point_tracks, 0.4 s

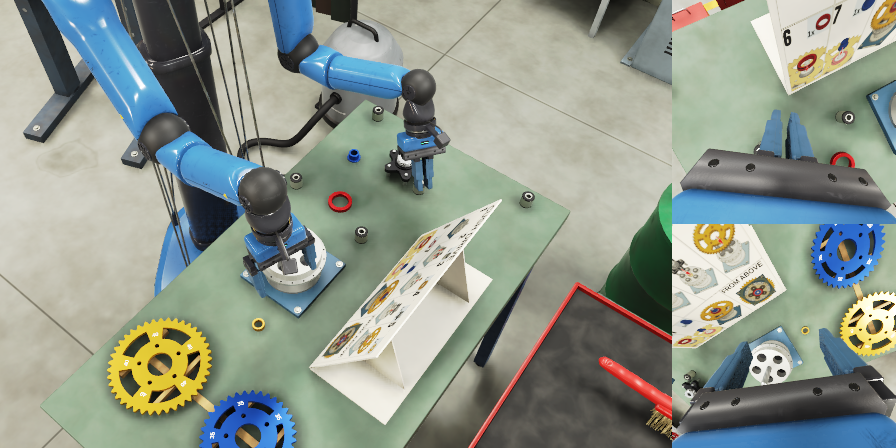R -92 91 1211, 10 64 76, -85 46 -28, 94. L 197 -92 1506, 11 87 48, -96 21 -16, 12. Base. Camera 2179, 1 -58 -82
0: (273.1, 231.7, 1.120)
1: (311.1, 258.6, 1.227)
2: (256.6, 288.6, 1.196)
10: (419.5, 132.3, 1.448)
11: (415.6, 183.5, 1.504)
12: (429.0, 180.7, 1.509)
base: (0.000, 0.000, 0.000)

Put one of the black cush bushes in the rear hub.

0: (240.5, 252.5, 1.173)
1: (280.3, 293.5, 1.258)
2: (220.8, 310.0, 1.235)
10: (418.9, 123.5, 1.508)
11: (410.5, 174.1, 1.566)
12: (435.9, 164.0, 1.585)
